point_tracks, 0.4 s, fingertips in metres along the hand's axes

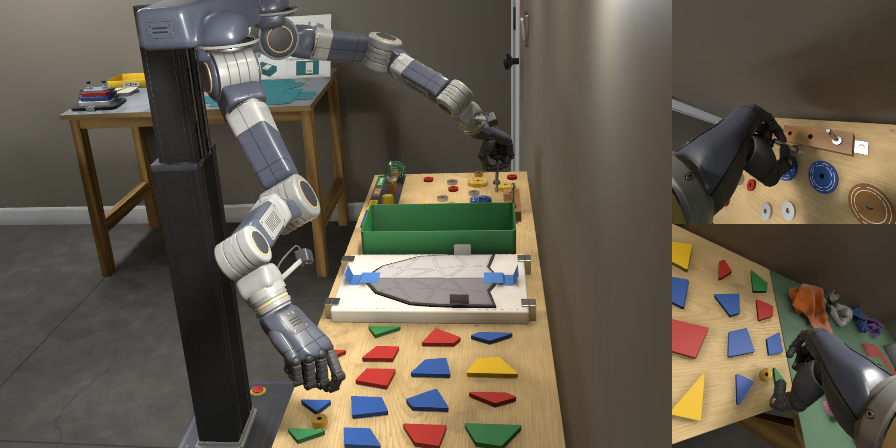R -34 254 1255, 8 92 38, 72 21 -66, 24, tips 16 20 106, 17 74 108, 6 44 74, -10 40 66, -22 39 60. L 405 -132 2027, 9 92 38, -86 26 -43, 0, tips 18 -36 106, 19 -55 108, 6 -45 64, -10 -42 57, -22 -41 52. Base. Camera 775, -8 -92 -38
0: (306.0, 318.8, 1.210)
1: (303.5, 381.7, 1.270)
2: (323.5, 391.3, 1.241)
3 thumb: (0.016, 0.020, 0.106)
4 index: (0.017, 0.074, 0.108)
5 middle: (0.006, 0.044, 0.074)
6 ring: (-0.010, 0.040, 0.066)
7 little: (-0.022, 0.039, 0.060)
10: (495.6, 124.2, 1.982)
11: (493.1, 171.4, 2.023)
12: (499.3, 169.6, 2.032)
13 thumb: (0.018, -0.036, 0.106)
14 index: (0.019, -0.055, 0.108)
15 middle: (0.006, -0.045, 0.064)
16 ring: (-0.010, -0.042, 0.057)
17 little: (-0.022, -0.041, 0.052)
base: (0.000, 0.000, 0.000)

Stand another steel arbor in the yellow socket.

0: (305.8, 318.1, 1.210)
1: (303.4, 381.1, 1.270)
2: (323.4, 390.8, 1.241)
3 thumb: (0.016, 0.019, 0.107)
7 little: (-0.021, 0.039, 0.060)
10: (457.8, 122.2, 2.006)
11: (455.4, 168.5, 2.049)
12: (462.8, 167.4, 2.053)
13 thumb: (0.019, -0.039, 0.104)
14 index: (0.020, -0.052, 0.106)
15 middle: (0.006, -0.044, 0.064)
16 ring: (-0.011, -0.042, 0.057)
17 little: (-0.021, -0.041, 0.053)
